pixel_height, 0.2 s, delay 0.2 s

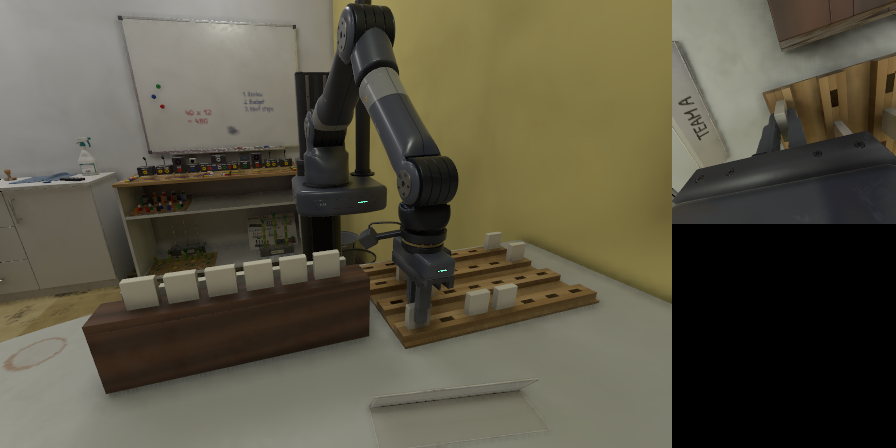R 129 309 433, 0 100 1, -27 -1 96, 12. Base. Camera 359, -1 32 95, 100 3 0

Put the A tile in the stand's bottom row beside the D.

R417293085500500500488
